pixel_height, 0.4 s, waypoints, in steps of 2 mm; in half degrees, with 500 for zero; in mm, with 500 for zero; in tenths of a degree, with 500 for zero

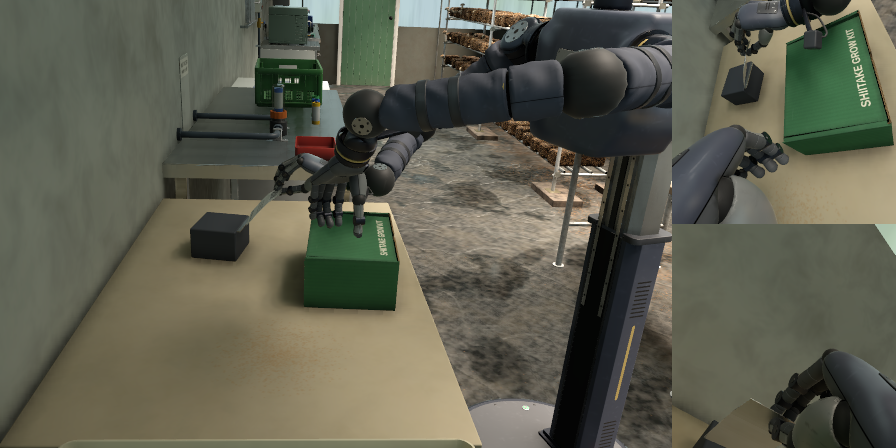R -109 425 1312, -81 58 9, -58 -81 4, 0, tips 15 40 123, 21 52 125, 4 54 125, -12 52 121, -28 51 109. L 32 383 991, 6 99 -13, 45 -15 -88, 70, tips 15 -4 125, 21 -89 126, 4 -89 125, -13 -90 121, -28 -92 108. Base. Camera 1406, 1 36 93, 100 -4 0

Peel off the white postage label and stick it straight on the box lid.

R319188498500495507500t500504499i500496499m500497499r500501500l500500500 L344221510498503499499t500500500i500500500m500500500r500500500l500500500
